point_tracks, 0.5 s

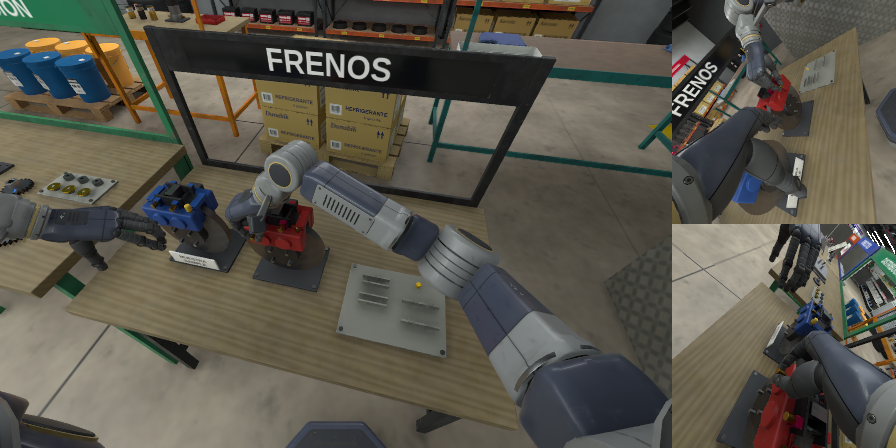R -183 27 625, 1 62 78, -97 -17 15, 0, tips 17 37 124, 16 57 125, 7 45 63, -10 43 56, -22 42 51. L -411 62 565, 13 57 81, -92 36 -11, 96, tips 15 12 123, 21 -106 124, 4 -106 125, -13 -107 122, -28 -104 102. Base. Head 0 49. Camera 743, 0 -66 -75
0: (237.6, 197.6, 0.531)
1: (257.0, 235.8, 0.623)
2: (248.6, 234.3, 0.626)
3: (0.017, 0.037, 0.124)
4: (0.016, 0.057, 0.125)
5: (0.007, 0.045, 0.063)
6: (-0.010, 0.043, 0.056)
7: (-0.022, 0.042, 0.051)
10: (78.2, 219.3, 0.467)
11: (100.9, 264.8, 0.558)
12: (158.9, 243.1, 0.571)
13: (0.015, 0.012, 0.123)
14: (0.021, -0.106, 0.124)
15: (0.004, -0.106, 0.125)
16: (-0.013, -0.107, 0.122)
17: (-0.028, -0.104, 0.102)
base: (0.000, 0.000, 0.000)
head: (0.001, 0.850)

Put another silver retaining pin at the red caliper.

0: (238.6, 197.2, 0.532)
1: (258.5, 235.3, 0.624)
2: (249.1, 233.4, 0.628)
3: (0.016, 0.034, 0.124)
4: (0.015, 0.061, 0.125)
7: (-0.021, 0.041, 0.052)
10: (79.4, 218.7, 0.469)
11: (101.8, 264.3, 0.560)
12: (159.7, 242.6, 0.573)
